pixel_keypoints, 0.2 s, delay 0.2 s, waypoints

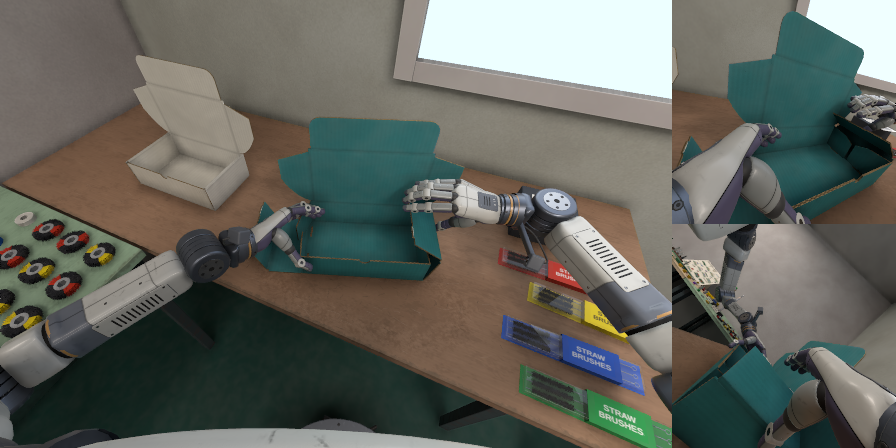R 182 -14 597, -73 17 66, -67 -39 -63, 96, tips 14 -14 122, 21 106 124, 4 106 125, -12 107 121, -28 105 102. L -46 31 617, 81 37 45, -16 88 -45, 96, tips 15 18 119, 21 -112 120, 4 -112 122, -12 -113 118, -29 -116 94. Base. Head 3 50. Camera 564, 0 -64 -77

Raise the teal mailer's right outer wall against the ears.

R641476501592504503567477493t501504501i500500500m500500500r500500500l500500500 L427489507473559502483487506t499500500i500500500m500500500r496501501l502503502 B500500500 E501500
